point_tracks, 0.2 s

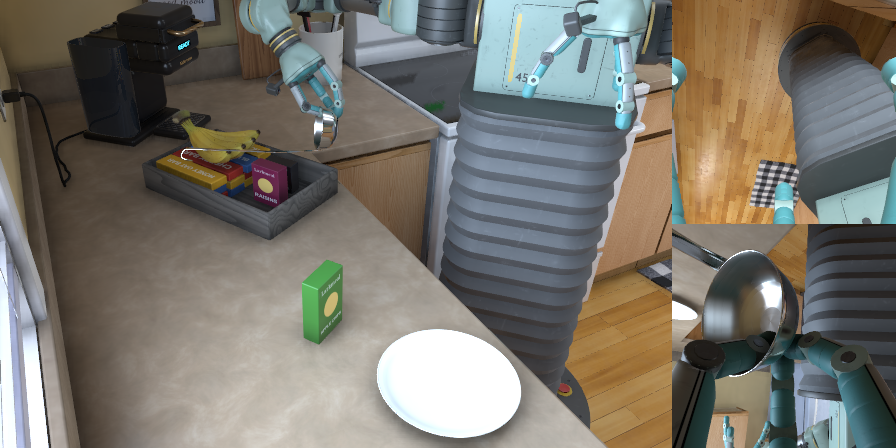R -3 -220 1214, 58 81 9, 73 -57 38, 0, tips 0 -10 145, 4 3 145, -5 2 145. L 357 -180 863, 0 84 54, -94 -18 28, 142, tips 0 82 147, 71 -41 147, -71 -41 147. Camera 669, 0 -84 -54
0: (298.0, 61.2, 1.204)
1: (329.9, 114.3, 1.211)
2: (337.3, 109.3, 1.218)
3: (0.000, -0.010, 0.145)
4: (0.004, 0.003, 0.145)
5: (-0.005, 0.002, 0.145)
10: (609.6, 6.9, 0.798)
11: (529.4, 88.2, 0.885)
12: (651.6, 102.1, 0.841)
13: (0.000, 0.082, 0.147)
14: (0.071, -0.041, 0.147)
15: (-0.071, -0.041, 0.147)

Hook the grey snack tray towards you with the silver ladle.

0: (314.8, 60.9, 1.130)
1: (334.6, 125.6, 1.144)
2: (359.0, 111.3, 1.153)
3: (0.000, 0.015, 0.128)
4: (-0.026, -0.015, 0.114)
5: (0.026, -0.016, 0.114)
10: (609.8, 7.3, 0.798)
11: (529.4, 88.5, 0.885)
12: (651.7, 102.6, 0.840)
